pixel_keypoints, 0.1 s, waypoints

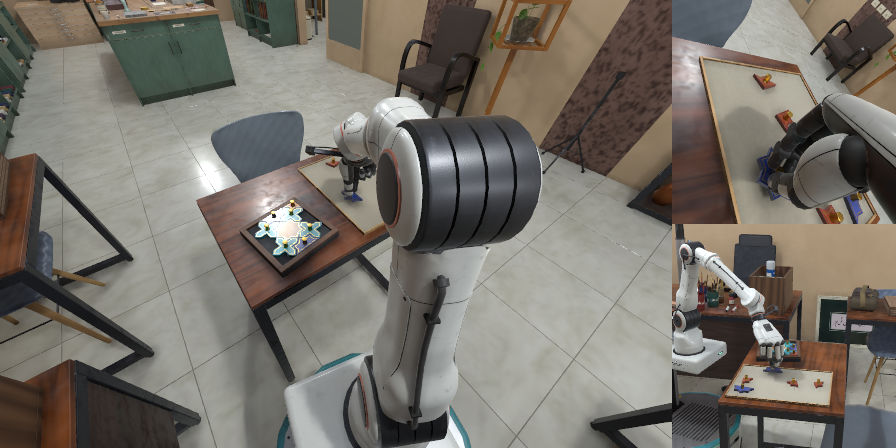R 48 -116 871, 0 69 73, 18 -72 68, 3, tips 22 54 177, 34 78 178, 9 80 178, -14 58 90, -30 56 82. Base. Camera 612, 0 -69 -73

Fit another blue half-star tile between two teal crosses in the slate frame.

R501388427500441438501438431t500502499i500499500m500499499r500500499l500500500 B501500500
